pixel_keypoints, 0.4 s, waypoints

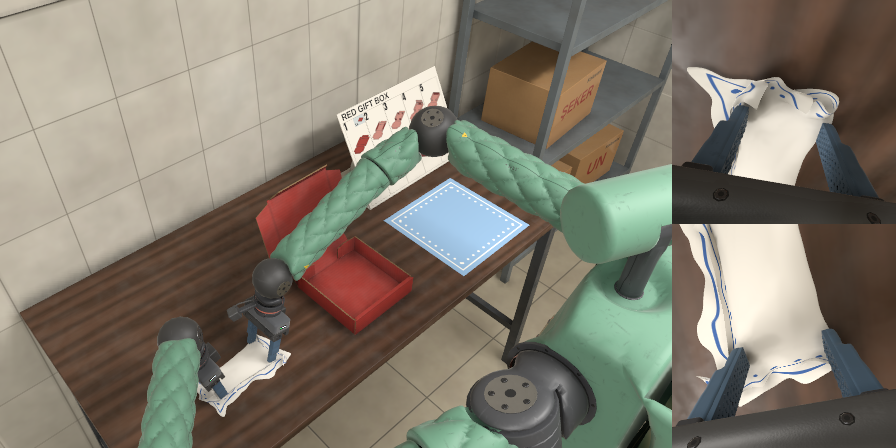R -176 292 1456, -18 83 52, -70 -48 53, 65. L -279 358 1384, 15 62 77, -70 -48 53, 61. Base. Camera 1214, 0 -74 -68

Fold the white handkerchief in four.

R432625502439699501414665504 L358700500364719501387755498 B500500500
